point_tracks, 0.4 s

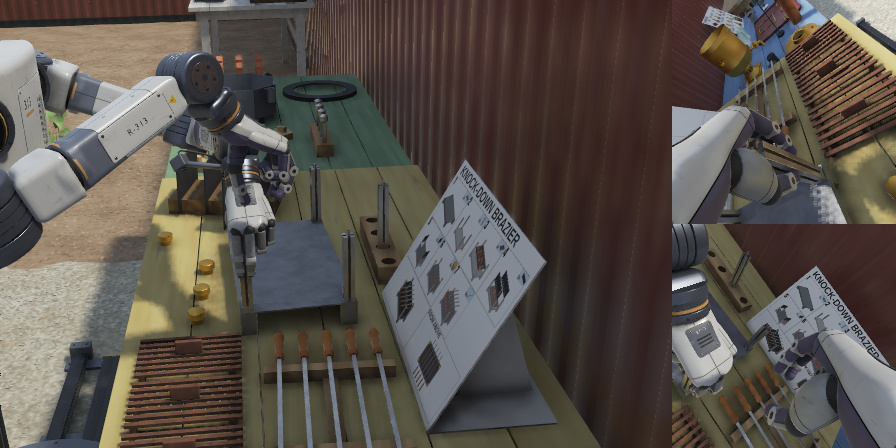R -115 -46 1229, 1 92 40, 85 -22 48, 36, tips 15 21 124, 24 72 125, 6 72 125, -10 40 66, -21 39 60. L -155 72 1372, 5 93 37, -22 -35 91, 15, tips 15 -32 124, 24 -61 126, 6 -62 125, -11 -43 56, -22 -42 51. Base. Camera 732, -2 -92 -39
0: (255.7, 116.3, 1.182)
1: (243.2, 196.3, 1.216)
2: (276.0, 188.9, 1.243)
3: (0.015, 0.021, 0.124)
4: (0.024, 0.072, 0.125)
5: (0.006, 0.072, 0.125)
6: (-0.010, 0.040, 0.066)
7: (-0.021, 0.039, 0.060)
10: (237.0, 198.9, 1.327)
11: (242.5, 261.2, 1.387)
12: (244.9, 269.2, 1.356)
13: (0.015, -0.032, 0.124)
14: (0.024, -0.061, 0.126)
15: (0.006, -0.062, 0.125)
16: (-0.011, -0.043, 0.056)
17: (-0.022, -0.042, 0.051)
base: (0.000, 0.000, 0.000)

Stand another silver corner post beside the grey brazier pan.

0: (255.5, 116.2, 1.182)
1: (243.0, 196.3, 1.216)
2: (275.9, 188.9, 1.243)
4: (0.024, 0.073, 0.125)
10: (237.1, 203.2, 1.331)
11: (243.1, 266.8, 1.384)
12: (244.5, 271.6, 1.365)
13: (0.017, -0.050, 0.118)
14: (0.022, -0.050, 0.122)
15: (0.006, -0.053, 0.121)
